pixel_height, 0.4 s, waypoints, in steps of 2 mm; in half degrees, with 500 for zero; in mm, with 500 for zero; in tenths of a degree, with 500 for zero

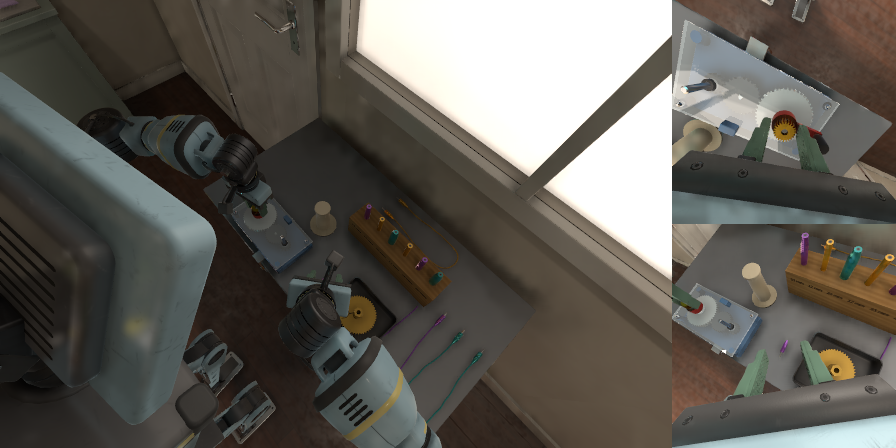R -13 643 187, 9 81 58, 99 0 -16, 45. L -200 713 399, 0 100 -1, -82 0 57, 36. Base. Camera 1574, 1 90 44, 100 -2 0

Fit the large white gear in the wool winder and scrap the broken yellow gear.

R324277465 L256207431500399501500 B500500500
